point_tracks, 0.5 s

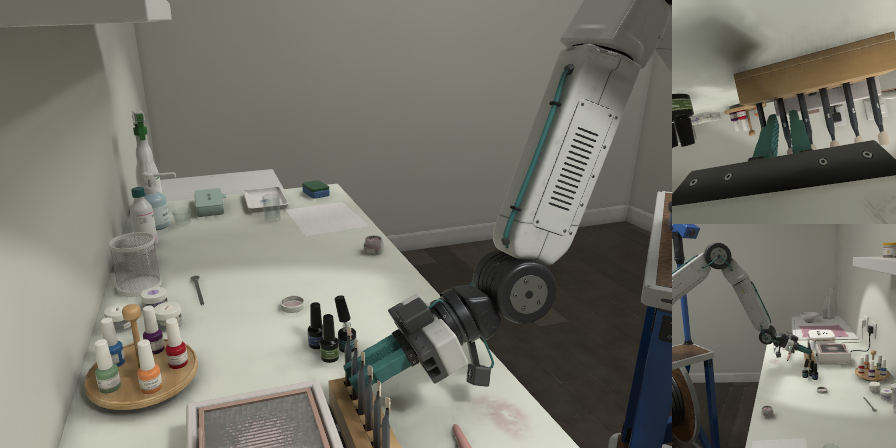R 27 185 670, -87 49 -6, 25 33 -91, 17. Camera 1222, -3 -93 -36
0: (441.1, 325.0, 0.677)
1: (352.9, 365.3, 0.687)
2: (361.4, 382.8, 0.654)

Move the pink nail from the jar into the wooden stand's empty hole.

0: (493.1, 284.9, 0.676)
1: (399.2, 319.2, 0.701)
2: (420.8, 349.2, 0.637)
